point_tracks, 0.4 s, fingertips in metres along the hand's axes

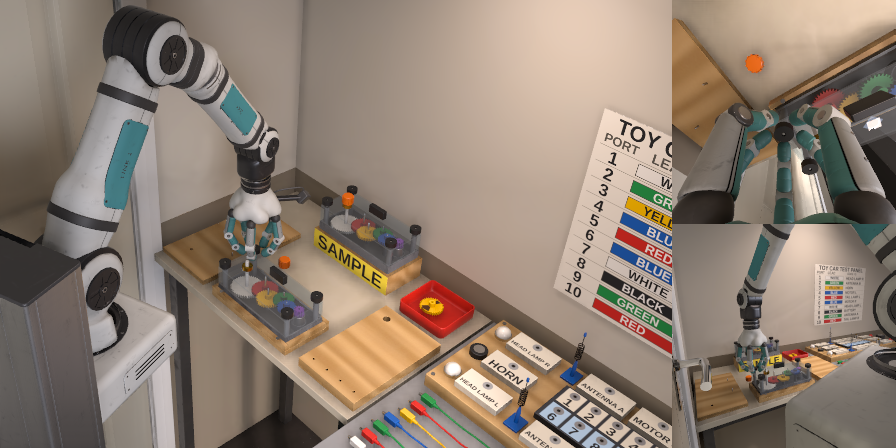R -169 48 1714, -7 82 57, -66 39 -64, 32, tips 0 -24 146, 23 -7 146, 14 20 147, -14 19 146, -23 -8 147. Base. Camera 1928, 7 -82 -58
0: (254.5, 198.0, 1.645)
1: (262.7, 241.0, 1.730)
2: (244.5, 251.2, 1.697)
3 thumb: (0.000, -0.024, 0.146)
4 index: (0.023, -0.007, 0.146)
5 middle: (0.014, 0.020, 0.147)
6 ring: (-0.014, 0.019, 0.146)
7 little: (-0.023, -0.008, 0.147)
base: (0.000, 0.000, 0.000)

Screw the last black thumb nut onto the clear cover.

0: (254.2, 198.0, 1.645)
1: (261.6, 241.4, 1.729)
2: (245.2, 250.7, 1.699)
3 thumb: (0.000, -0.021, 0.147)
4 index: (0.020, -0.006, 0.147)
5 middle: (0.011, 0.016, 0.147)
6 ring: (-0.012, 0.016, 0.147)
7 little: (-0.019, -0.006, 0.147)
